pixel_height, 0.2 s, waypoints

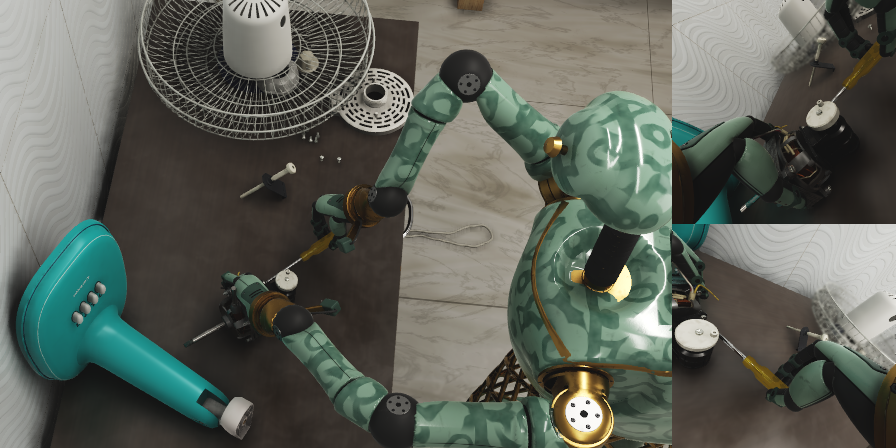R 32 1563 883, -6 98 -17, -66 9 75, 10, tips 13 26 105, 17 49 106, 4 49 105. L -88 1567 762, -12 99 12, 61 17 -78, 71, tips 3 1 103, 19 -84 106, 4 -81 105. Camera 1615, 3 86 50, 100 -3 0

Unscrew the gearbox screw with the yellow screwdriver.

R327238054512500511490t503517495i499486495m500495498 L249307044501501500485t511452490i498531502m500517499
